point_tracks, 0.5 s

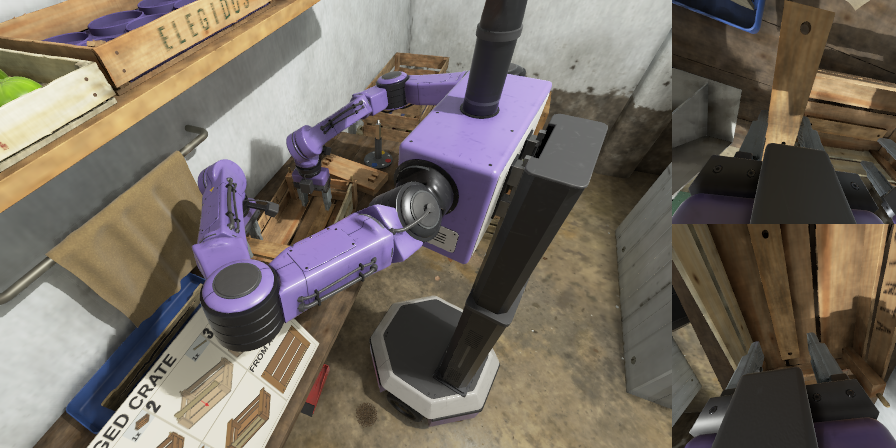R -59 -64 986, 10 67 74, -94 -17 28, 64. L -213 52 824, 9 66 74, 31 -73 61, 43. Base. Camera 1628, -10 -67 -74
0: (309.1, 170.4, 0.898)
1: (328.5, 203.8, 0.974)
2: (302.7, 199.5, 0.998)
10: (235.3, 210.8, 0.735)
11: (256.3, 234.3, 0.843)
12: (244.6, 253.5, 0.804)
base: (0.000, 0.000, 0.000)

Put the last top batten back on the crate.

0: (307.6, 187.7, 0.911)
1: (326.8, 219.4, 0.988)
2: (301.3, 214.7, 1.012)
10: (235.3, 210.7, 0.735)
11: (255.4, 235.7, 0.840)
12: (245.5, 251.9, 0.807)
